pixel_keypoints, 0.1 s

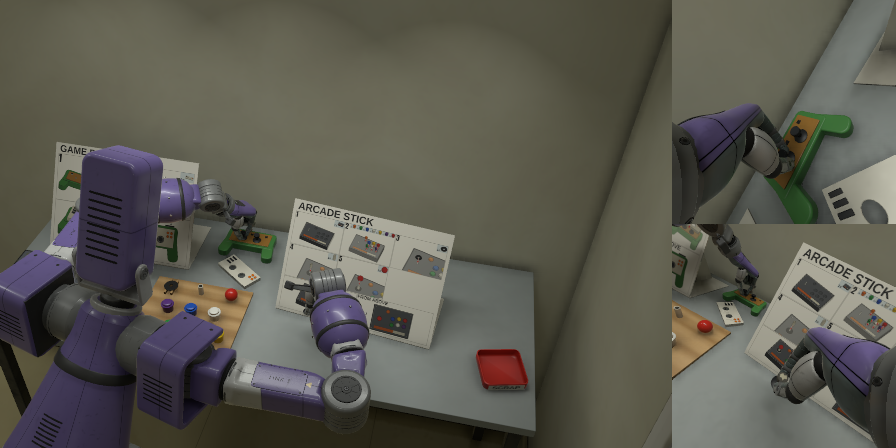R -66 205 1766, -25 73 64, 14 -63 76, 1, tips 16 34 124, 16 55 125, 7 45 63, -10 43 56. L -268 29 2073, -10 73 68, -70 44 -57, 1, tips 15 -35 124, 16 -58 125, 7 -45 64, -10 -43 57. Base. Camera 1400, 4 -77 -64

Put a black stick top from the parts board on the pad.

R484573500472625502473619498t501512496i502488495m500500500r500499500 L408468500406515501409512499t501497500i500503499m500500501r500500501
